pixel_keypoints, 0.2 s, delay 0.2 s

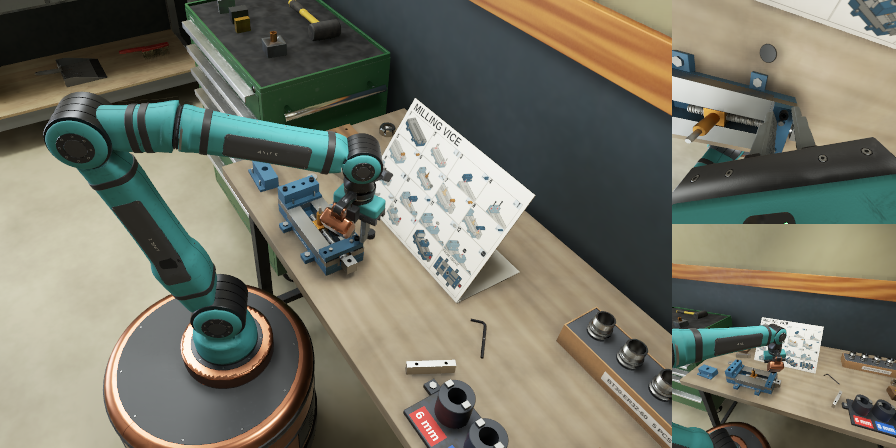R 51 24 1328, -1 71 70, 85 38 -37, 23. Camera 1842, 1 -72 -70

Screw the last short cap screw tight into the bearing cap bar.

R517416525508471520524476527
